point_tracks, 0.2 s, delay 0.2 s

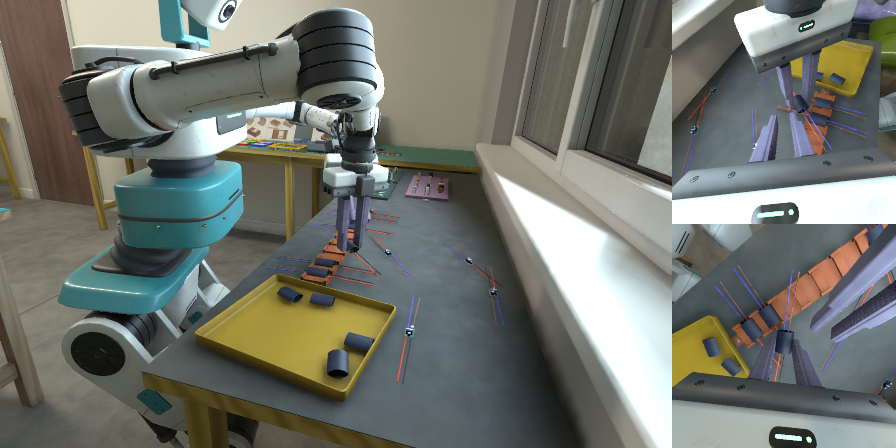R 30 41 791, -7 91 40, 86 -15 48, 30. L 54 -15 846, 11 90 -42, -98 3 -20, 22. Base. Camera 378, 3 -94 -34
0: (353.8, 189.2, 0.743)
1: (339.1, 243.8, 0.779)
2: (358.6, 239.9, 0.803)
10: (351.5, 173.0, 0.896)
11: (349.6, 216.8, 0.842)
12: (367.3, 216.3, 0.850)
base: (0.000, 0.000, 0.000)

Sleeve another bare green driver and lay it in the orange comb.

0: (339.7, 183.4, 0.801)
1: (332.4, 237.3, 0.823)
2: (341.1, 230.7, 0.863)
10: (370.6, 183.9, 0.957)
11: (373.8, 224.2, 0.897)
12: (389.7, 223.1, 0.908)
